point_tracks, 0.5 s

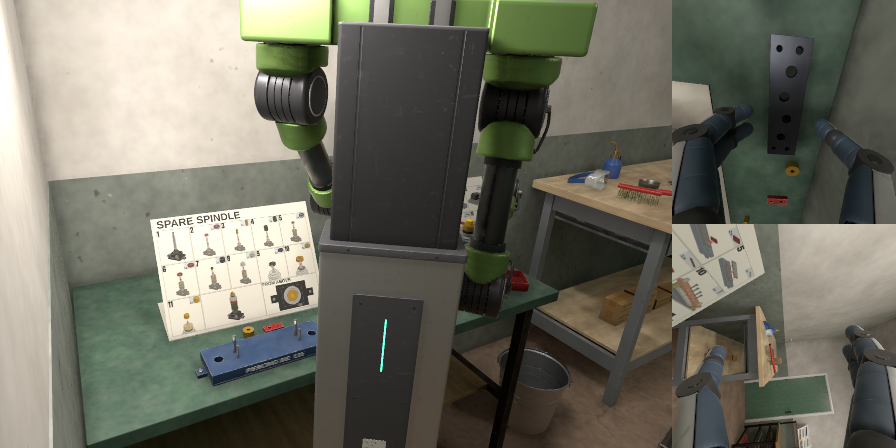R 512 -102 1435, 39 -36 84, 2 -91 -40, 126, tips 0 -75 146, 12 74 147, -12 74 147. L 84 14 1723, -4 93 37, -48 -34 81, 67, tips 0 43 145, 12 -41 146, -12 -42 146. Base. Camera 1489, 4 -93 -37
0: (500.6, 202.1, 1.334)
1: (500.6, 211.6, 1.464)
2: (508.7, 165.9, 1.405)
3: (0.000, -0.075, 0.146)
4: (0.012, 0.074, 0.147)
5: (-0.012, 0.074, 0.147)
10: (360.2, 195.3, 1.679)
11: (352.0, 222.7, 1.758)
12: (364.5, 231.0, 1.688)
13: (0.000, 0.043, 0.145)
14: (0.012, -0.041, 0.146)
15: (-0.012, -0.042, 0.146)
base: (0.000, 0.000, 0.000)

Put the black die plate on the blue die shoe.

10: (359.8, 204.3, 1.691)
11: (351.7, 231.0, 1.771)
12: (364.1, 239.7, 1.700)
14: (0.012, -0.042, 0.146)
